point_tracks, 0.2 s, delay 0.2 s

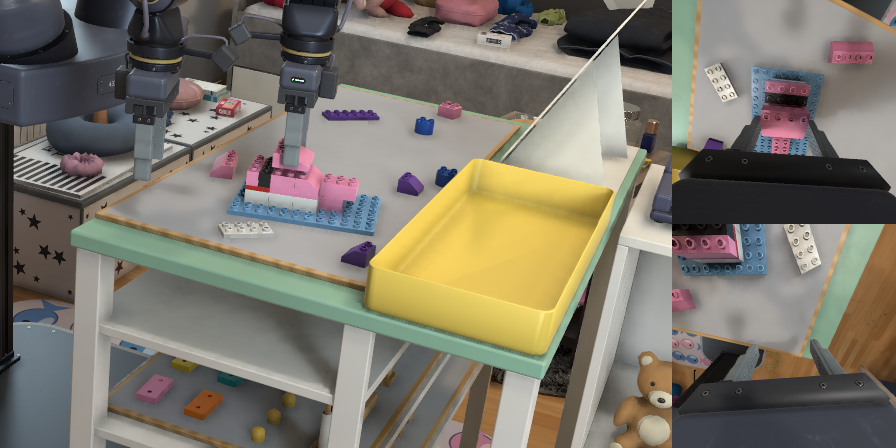R -234 -81 1404, -12 92 37, -4 37 -93, 74. L -54 -99 1471, -12 92 36, 10 -35 93, 63. Base. Camera 545, 12 -92 -37
0: (154.1, 65.3, 1.360)
1: (155.0, 147.2, 1.447)
2: (140.8, 170.6, 1.360)
10: (304.1, 58.6, 1.428)
11: (297.8, 138.9, 1.510)
12: (289.5, 157.2, 1.433)
base: (0.000, 0.000, 0.000)

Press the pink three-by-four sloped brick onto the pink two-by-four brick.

0: (153.9, 65.6, 1.360)
1: (154.8, 147.4, 1.447)
2: (140.6, 170.8, 1.360)
10: (304.7, 64.2, 1.431)
11: (298.1, 144.9, 1.509)
12: (290.4, 161.3, 1.441)
